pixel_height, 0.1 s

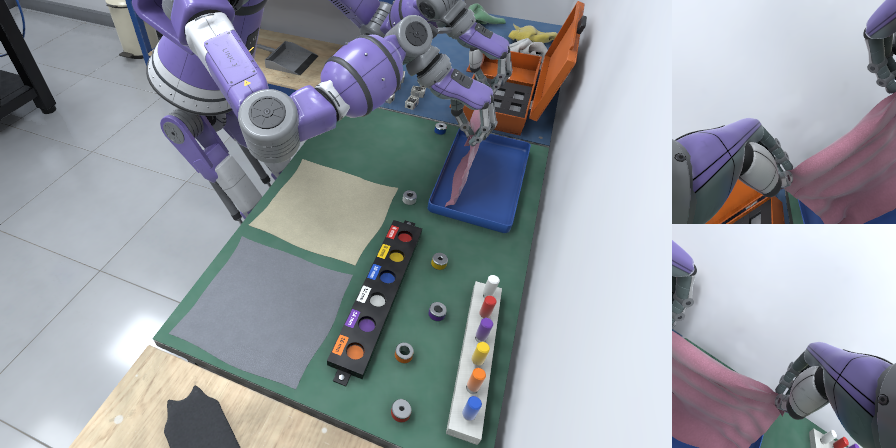R 267 538 748, 22 97 -9, 89 -24 -38, 0, tips 16 42 123, 21 57 125, 4 55 124, -12 52 122. L 343 547 933, 22 97 -9, -89 24 38, 0, tips 15 -42 123, 21 -55 125, 4 -54 125, -13 -51 122. Base. Camera 731, 0 73 68, 100 0 0

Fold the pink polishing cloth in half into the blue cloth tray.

R479139180500500500500t501506498i500494498m500499499r500501500 L495093172500500500500t501495498i499504499m500501500r500500500 B500500500
